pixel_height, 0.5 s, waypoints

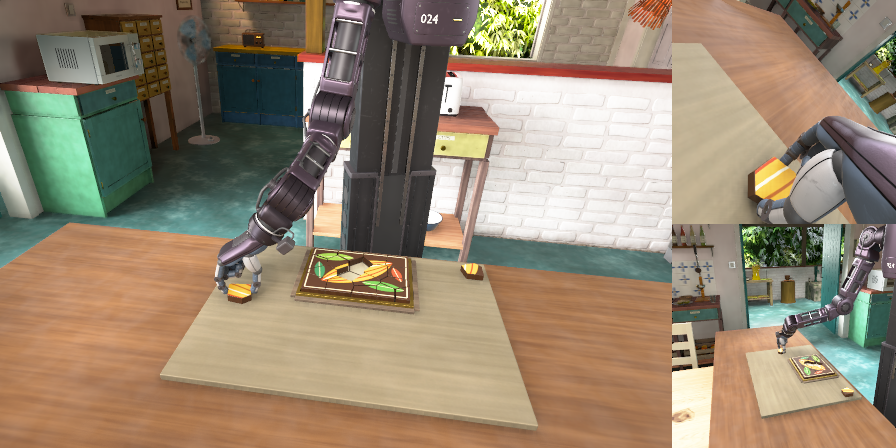R -160 467 599, 0 100 0, -100 0 -9, 24, tips 13 14 104, 12 64 105, 5 37 57, -8 33 52, -18 33 46. Base. Camera 497, 2 48 88, 100 -4 0

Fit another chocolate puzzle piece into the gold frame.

R238280047500499500485t500508499i501492499m500500498r500500498l500500499 B500500500
